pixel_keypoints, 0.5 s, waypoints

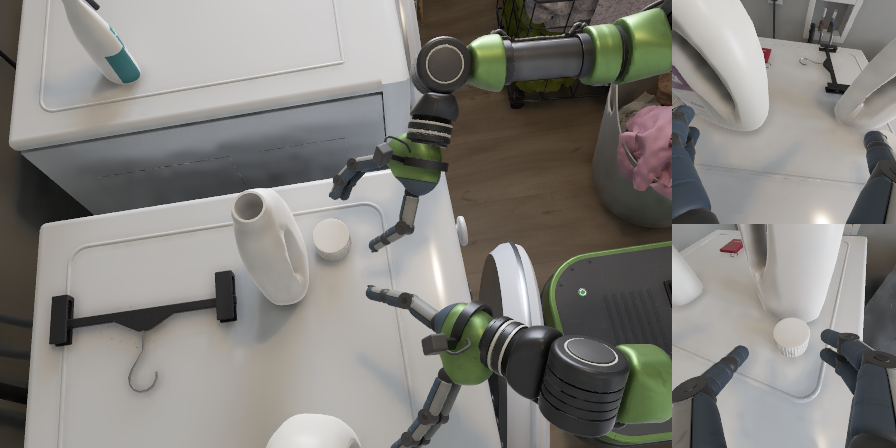R 35 -11 915, -63 64 45, -51 -77 38, 79, tips 0 -49 146, 12 48 147, -12 48 147. L 57 174 759, -77 36 52, -16 -91 39, 126, tips 0 94 133, 12 -94 134, -12 -94 134. Camera 1885, -11 -38 -92

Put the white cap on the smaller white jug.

R552436545514548546485483539t500512499i500489499m500489499 L633674500t500489508i500513508m500513508
